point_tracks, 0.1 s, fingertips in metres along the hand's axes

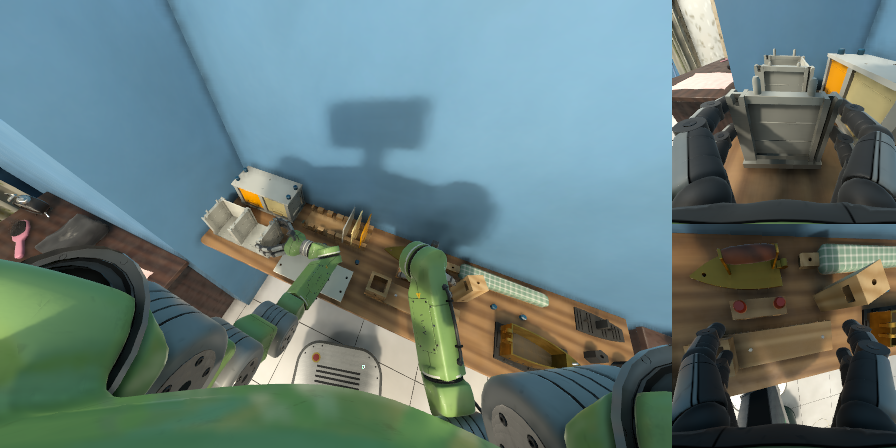R 275 169 689, 37 35 86, 84 28 -47, 126, tips 18 -74 147, 18 74 147, -18 74 147, -18 -74 147. L -250 42 853, -90 -28 33, 41 -76 50, 110, tips 19 63 147, 18 -63 147, -18 -63 147, -18 63 147. Base. Camera 1651, 0 -55 -84
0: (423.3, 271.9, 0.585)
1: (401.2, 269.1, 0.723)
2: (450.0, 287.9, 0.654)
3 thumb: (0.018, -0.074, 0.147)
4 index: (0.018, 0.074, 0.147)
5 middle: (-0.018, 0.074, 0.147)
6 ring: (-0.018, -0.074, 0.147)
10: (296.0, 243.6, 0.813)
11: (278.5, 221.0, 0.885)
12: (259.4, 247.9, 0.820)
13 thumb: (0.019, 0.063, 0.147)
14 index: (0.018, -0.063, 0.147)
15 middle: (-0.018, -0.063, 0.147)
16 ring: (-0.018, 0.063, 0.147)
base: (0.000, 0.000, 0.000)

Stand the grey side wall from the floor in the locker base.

0: (423.2, 271.8, 0.585)
1: (401.1, 269.0, 0.723)
2: (449.9, 287.8, 0.655)
10: (295.9, 243.7, 0.813)
11: (278.8, 220.7, 0.887)
12: (259.0, 248.6, 0.820)
13 thumb: (0.019, 0.065, 0.147)
14 index: (0.018, -0.066, 0.147)
15 middle: (-0.018, -0.066, 0.147)
16 ring: (-0.018, 0.065, 0.147)
